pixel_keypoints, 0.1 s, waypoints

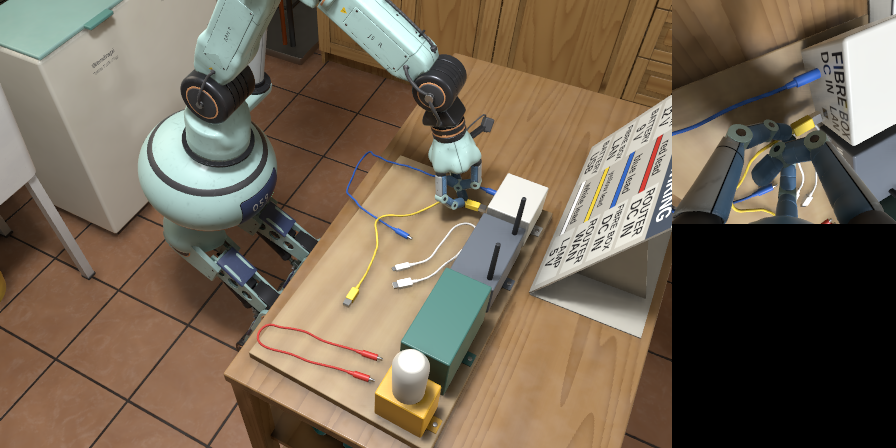R 242 -49 1232, 28 74 62, 13 61 -78, 9, tips 0 1 137, -18 -10 95, -9 12 137. Base. Camera 1825, -3 -65 -76

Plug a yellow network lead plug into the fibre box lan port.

R615384499624455497627466501t500510492i500500500m505490496 B499500500
